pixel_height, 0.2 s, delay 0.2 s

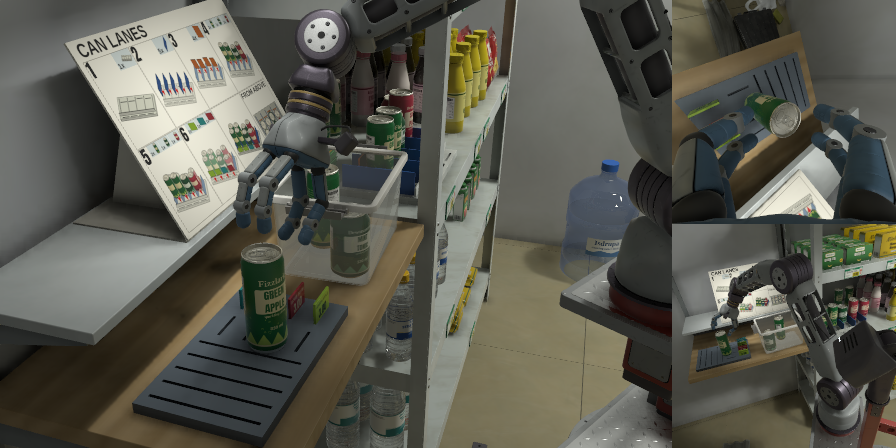R -83 409 834, -27 84 -48, -55 -54 -64, 66, tips 18 -41 146, 18 41 147, -18 41 146, -18 -41 146. Base. Camera 600, 0 44 90, 100 1 0

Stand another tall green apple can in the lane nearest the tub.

R281229194473570499500t500500500i500500500m500500500r500500500 B500500500
